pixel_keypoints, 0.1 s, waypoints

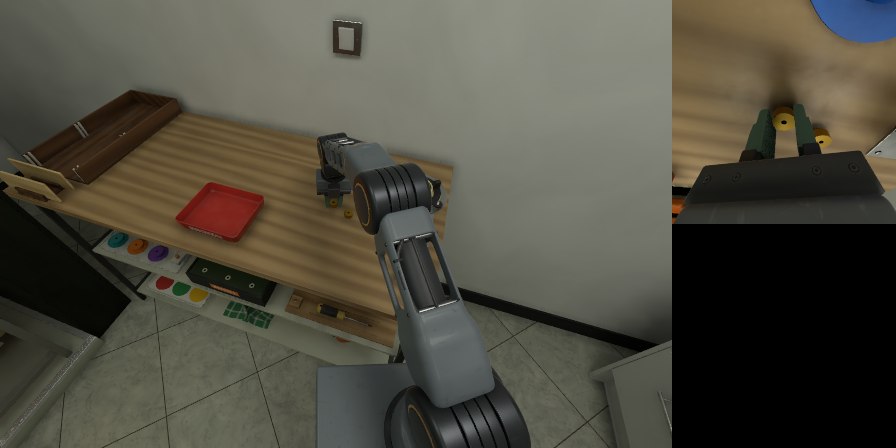R -7 -71 889, 0 63 78, 100 -3 3, 25. Base. Head -2 50. Camera 661, 0 -64 -77

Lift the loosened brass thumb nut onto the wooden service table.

R497417501487464501507463501 B501500500 E501500
